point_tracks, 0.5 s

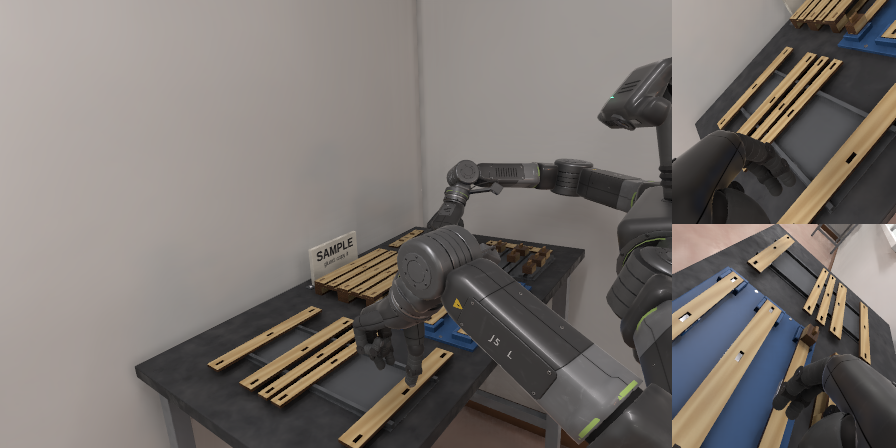R 300 83 1159, 7 96 27, -65 25 -71, 43, tips 15 18 124, 24 75 125, 6 75 126, -10 40 66, -22 39 60. L 88 205 633, 9 96 27, 53 19 -83, 41, tips 15 -19 125, 24 -75 126, 6 -75 126, -10 -40 66, -21 -39 60. Base. Camera 502, -8 -96 -27
0: (448.8, 210.4, 1.127)
1: (454.6, 251.1, 1.181)
2: (443.3, 258.3, 1.136)
3: (0.015, 0.018, 0.124)
4: (0.024, 0.075, 0.125)
5: (0.006, 0.075, 0.126)
6: (-0.010, 0.040, 0.066)
7: (-0.022, 0.039, 0.060)
10: (392.0, 289.3, 0.601)
11: (410.5, 376.1, 0.608)
12: (383.0, 356.8, 0.658)
13: (0.015, -0.019, 0.125)
14: (0.024, -0.075, 0.126)
15: (0.006, -0.075, 0.126)
16: (-0.010, -0.040, 0.066)
17: (-0.021, -0.039, 0.060)
base: (0.000, 0.000, 0.000)

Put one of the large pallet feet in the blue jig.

0: (474.4, 203.9, 1.209)
1: (478.9, 242.2, 1.263)
2: (469.3, 248.7, 1.218)
7: (-0.021, 0.039, 0.059)
10: (392.2, 289.2, 0.601)
11: (410.7, 376.1, 0.608)
12: (383.1, 356.6, 0.658)
